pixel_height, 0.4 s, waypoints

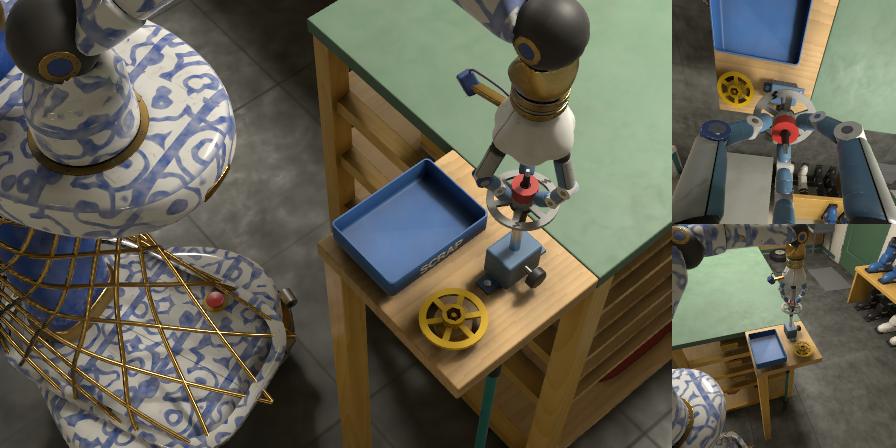R 172 987 718, 0 100 1, 95 0 31, 32, tips 0 -24 145, 20 13 145, -21 12 145. Base. Camera 1169, -4 83 56, 100 5 0

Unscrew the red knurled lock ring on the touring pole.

R523184182501601501503t500498500i502501500m499501501 B500500500
